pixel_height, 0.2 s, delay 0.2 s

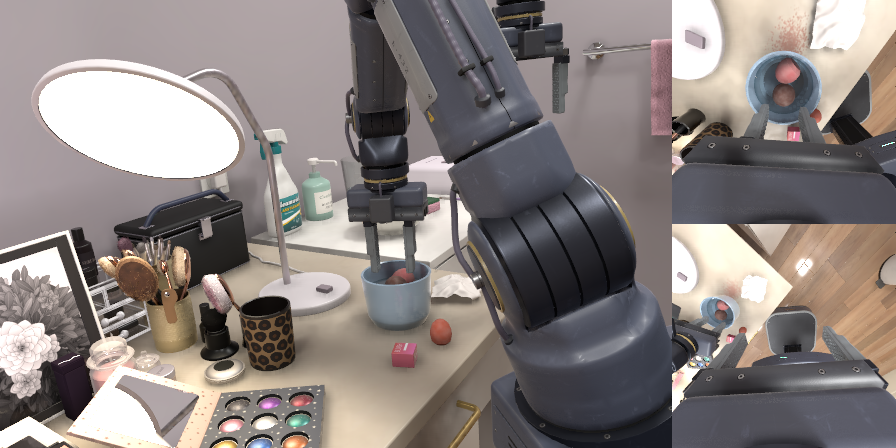R 275 91 862, 0 100 0, 99 0 15, 110. L 55 292 791, 0 100 0, 95 0 -32, 43. Camera 396, -3 27 96, 99 11 0

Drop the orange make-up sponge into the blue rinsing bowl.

R521109305500500500500 L431272106500484500513
